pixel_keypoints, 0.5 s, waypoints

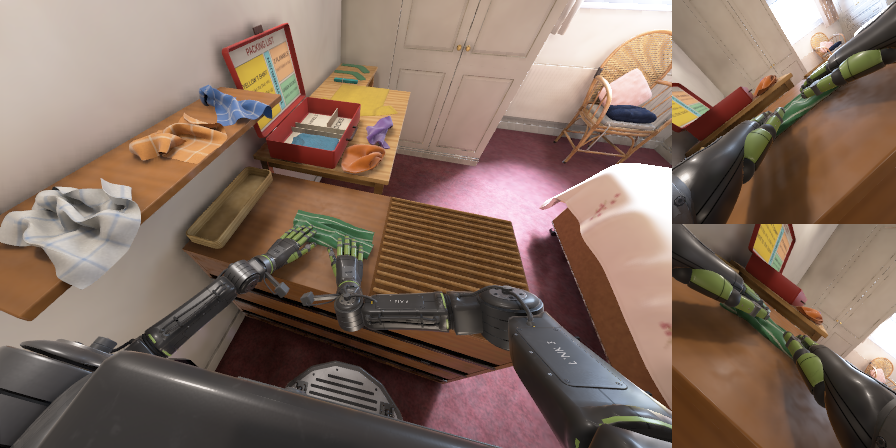R 16 149 716, -4 29 96, 7 -96 29, 29, tips 56 104 74, 27 143 97, 4 154 102, -17 144 98, -40 122 86. L -119 114 742, 26 35 90, -46 86 -21, 30, tips 56 -104 74, 26 -144 97, 4 -154 102, -17 -145 97, -40 -123 85. Base. Head 12 50. Camera 1316, 0 -64 -77

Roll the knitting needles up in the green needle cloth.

R507568538505578539506559531t500500500i500500500m500500500r500500500l500501500 L448541535462562534470539531t500500500m500501501r500500500l500500500 B500500500 E499500
